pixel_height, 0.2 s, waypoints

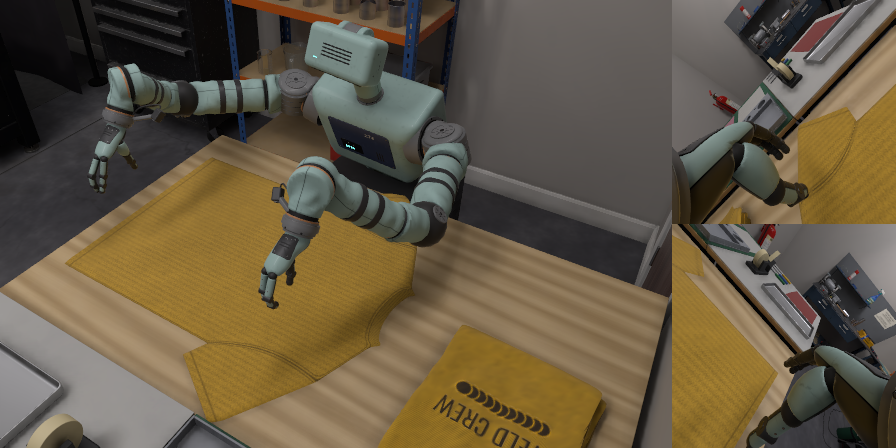R -475 763 1057, 1 100 1, -51 2 -86, 81, tips 13 -10 103, 18 89 104, 3 90 105. L -94 763 720, 0 100 1, 51 -1 86, 43, tips 12 -12 104, 18 -67 105, 4 -68 105. Base. Camera 923, 0 65 76, 100 -1 0

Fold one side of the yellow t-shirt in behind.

R119185136500500500500t500500500i500500500m500500500 L280299136500500500501t500500500i500500500m500500500 B500500500
